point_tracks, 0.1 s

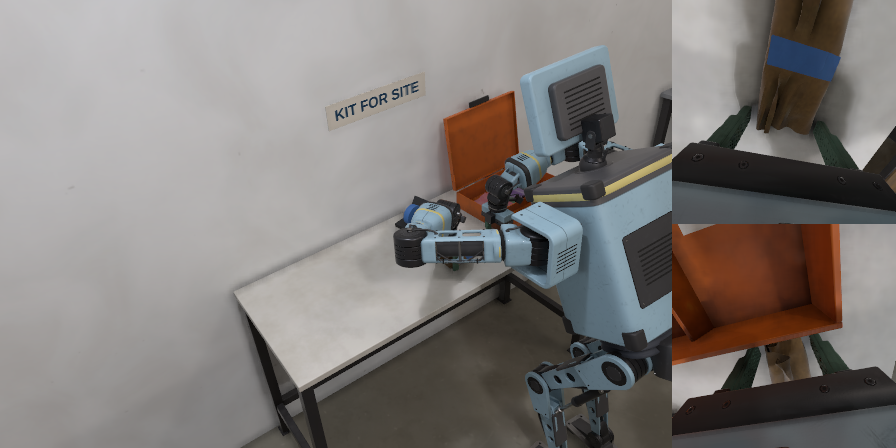R 589 42 1929, 12 82 56, 51 44 -74, 67. L 390 128 1848, 12 82 56, 49 44 -75, 85. Base. Camera 1213, -13 -82 -56
0: (496.7, 207.4, 1.862)
1: (486.4, 229.3, 1.961)
2: (503.8, 240.0, 1.897)
10: (445.9, 231.8, 1.780)
11: (455.7, 267.0, 1.808)
12: (436.3, 252.1, 1.887)
base: (0.000, 0.000, 0.000)

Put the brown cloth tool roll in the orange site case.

0: (496.6, 207.8, 1.863)
1: (486.4, 229.7, 1.963)
2: (503.8, 240.4, 1.898)
10: (445.9, 232.3, 1.781)
11: (455.7, 267.4, 1.809)
12: (436.3, 252.6, 1.888)
